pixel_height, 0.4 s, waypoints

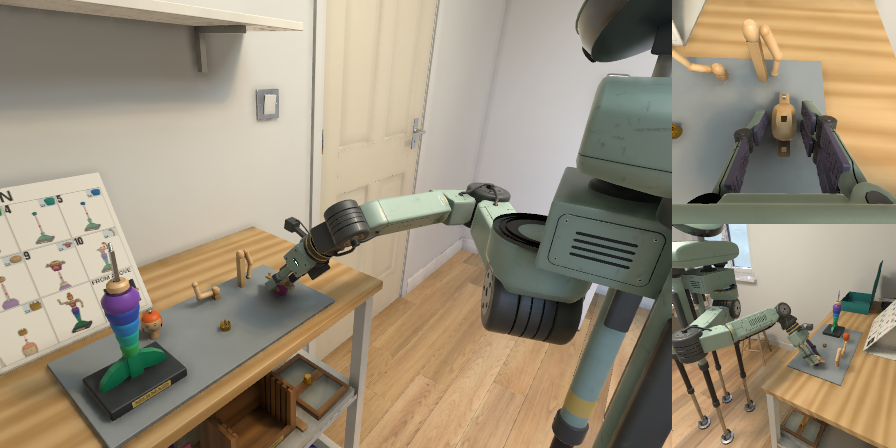R -103 451 750, -55 73 41, 60 0 80, 43. Base. Camera 498, 2 39 92, 100 -5 0

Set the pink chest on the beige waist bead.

R280279044500500500478 B500500500
